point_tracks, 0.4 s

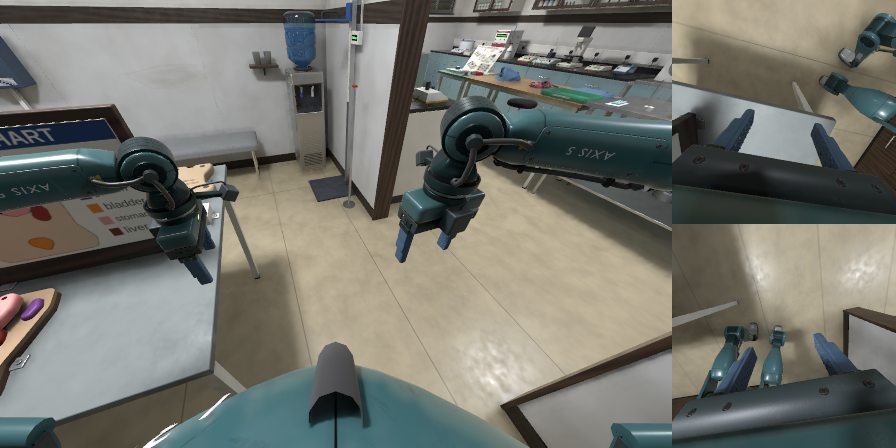R 157 43 404, 0 74 67, 94 -22 25, 80. L -259 72 449, 0 74 67, 32 64 -70, 80. Base. Head 0 42. Camera 495, 0 -74 -67
0: (444.1, 191.5, 0.323)
1: (397.8, 254.1, 0.391)
2: (444.9, 240.2, 0.416)
10: (177.7, 213.0, 0.369)
11: (203.7, 279.2, 0.415)
12: (207.7, 241.7, 0.484)
base: (0.000, 0.000, 0.000)
head: (-0.001, 0.733)

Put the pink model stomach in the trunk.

10: (200.2, 209.6, 0.372)
11: (220.4, 276.5, 0.416)
12: (227.6, 238.6, 0.489)
